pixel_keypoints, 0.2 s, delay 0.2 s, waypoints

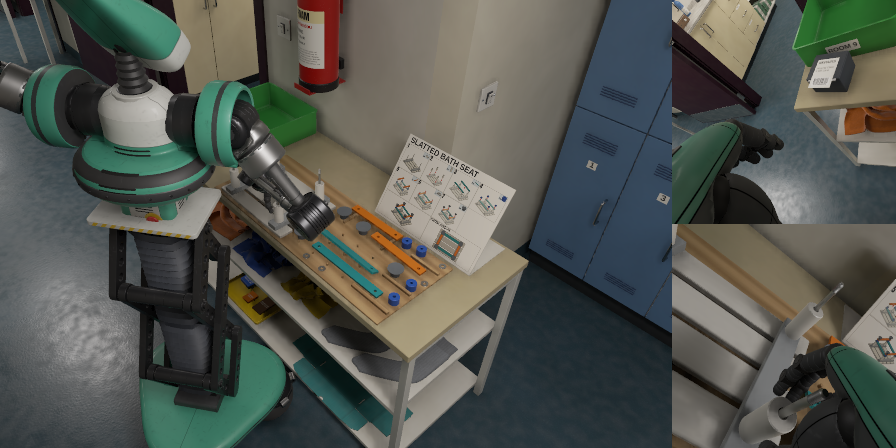R -190 -59 1791, -4 74 68, 75 -43 51, 42, tips 15 18 124, 24 75 125, 7 75 125, -10 39 64, -21 39 57. L -768 -309 1719, -1 77 64, -17 63 -76, 96, tips 15 12 123, 21 -106 124, 4 -106 125, -13 -107 122, -28 -104 102. Base. Camera 1220, 2 -76 -65

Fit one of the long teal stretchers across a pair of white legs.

R439421493435469494448460491t500500500i500500500m500499500r500500500l500500502 L247301500249367500267339500 B500500500
